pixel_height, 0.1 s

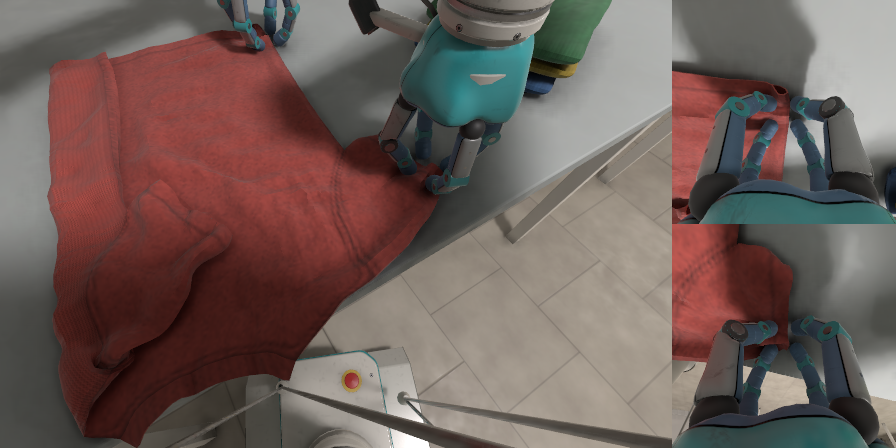R 89 223 195, 0 100 -1, 99 0 10, 23, tips 0 -18 123, 19 0 123, 0 18 124, -19 0 123. L -94 222 417, 0 100 4, 28 -4 96, 23, tips 0 18 123, 19 0 123, 0 -18 123, -19 0 123. Base. Head -8 60. Camera 236, 0 87 50, 100 0 0

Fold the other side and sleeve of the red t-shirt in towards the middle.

R428167010500500499491t500504500i494500499m500494499r504500500 L261035011500500500492t500495500i495500500m500504500r505500500 B500500500 E500499
